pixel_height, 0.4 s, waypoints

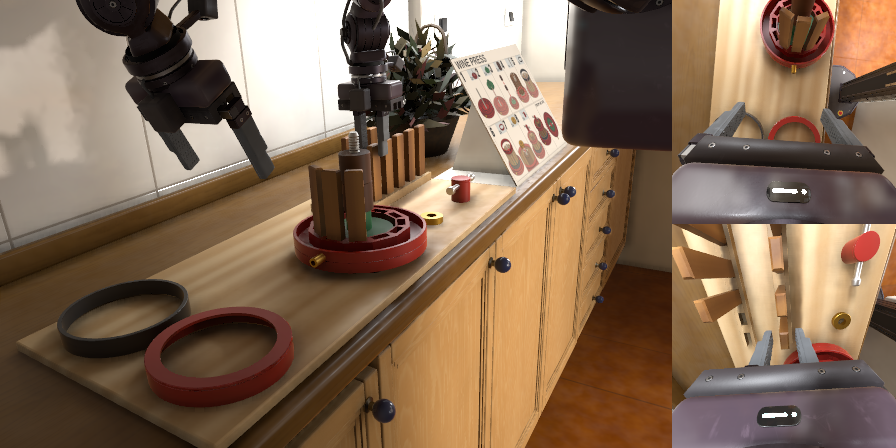R 52 229 1010, 0 100 0, 83 0 -57, 32. L -142 144 623, 25 89 38, 83 0 -55, 110. Base. Camera 360, -3 35 94, 100 7 0

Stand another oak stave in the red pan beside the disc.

R372154119501500500474 L223160217 B500500500
